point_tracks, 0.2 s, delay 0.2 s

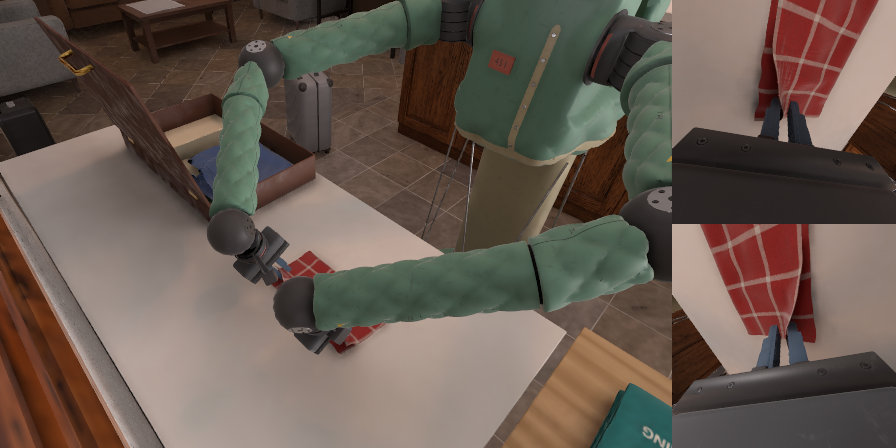R -123 107 934, 35 44 83, -64 76 -13, 12. L 12 216 818, 32 43 84, 65 -75 13, 12. Base. Camera 736, 1 -74 -67
0: (254.5, 249.4, 0.835)
1: (285.9, 264.3, 0.936)
2: (276.8, 275.0, 0.932)
10: (319.8, 316.5, 0.717)
11: (346.1, 324.2, 0.821)
12: (335.9, 336.6, 0.816)
base: (0.000, 0.000, 0.000)

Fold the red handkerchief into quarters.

0: (253.6, 249.7, 0.834)
1: (285.9, 263.7, 0.935)
2: (275.4, 276.1, 0.931)
10: (319.1, 317.1, 0.716)
11: (346.4, 323.6, 0.820)
12: (334.4, 338.3, 0.815)
